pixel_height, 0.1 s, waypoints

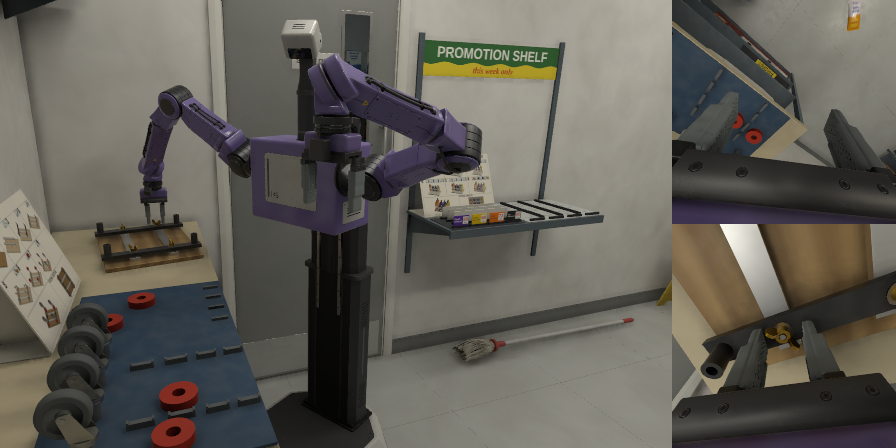R -685 489 1733, 0 100 0, -94 0 -34, 40. L -5 193 838, 0 100 0, 79 0 -61, 94. Base. Camera 550, 0 27 96, 100 -2 0

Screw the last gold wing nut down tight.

R155221055500460500460 L330199358 B500500500
